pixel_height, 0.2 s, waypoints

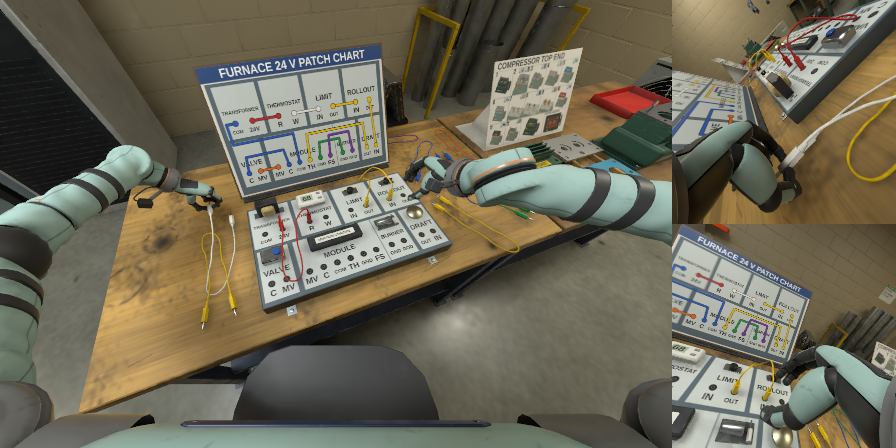R 169 362 363, -35 92 18, 6 -17 98, 37, tips 13 14 104, 20 64 105, 6 64 105. L -373 520 429, 2 100 -4, -94 0 -35, 3, tips 15 -27 90, 16 -47 91, 5 -38 52. Base. Head 0 49. Camera 569, 0 81 58, 100 0 0

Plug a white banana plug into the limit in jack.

R410186207500500500501t500500500i500500500m500500500 L205200086493487496497t501492496i501506497m500500501 B500500500 E500499
